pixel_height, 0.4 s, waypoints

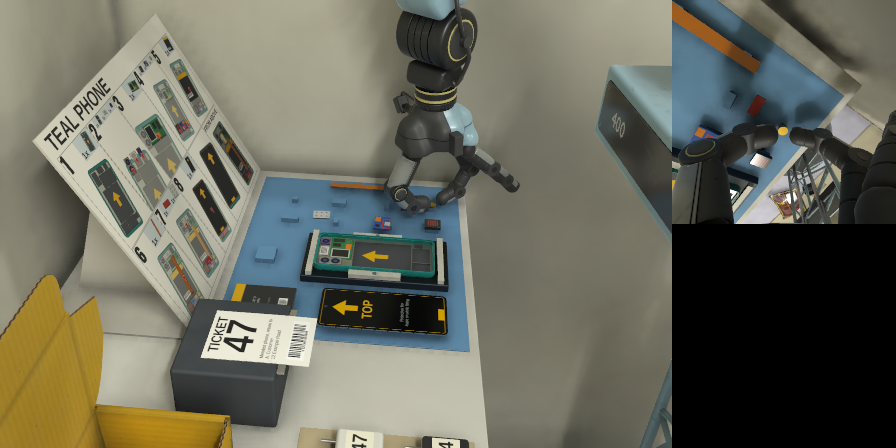R 162 606 969, 8 100 4, 90 -9 42, 12, tips 0 -19 158, 30 125 157, 0 17 160, -30 125 157. Camera 618, 1 55 83, 100 -2 0

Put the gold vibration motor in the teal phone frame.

R432203014500500500489t500506500i500500500m500494500r500500500
